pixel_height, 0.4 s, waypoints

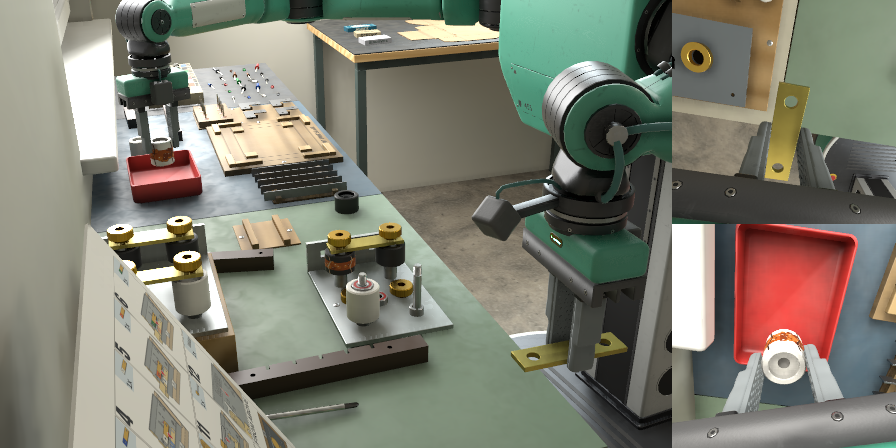R -317 412 1248, 0 100 -1, 82 1 57, 39. L 194 380 556, 0 100 0, -27 0 96, 25. Base. Camera 504, -1 42 91, 100 3 0

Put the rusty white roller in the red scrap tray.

R163169042500500500490 L569344124500500500492 B500500500
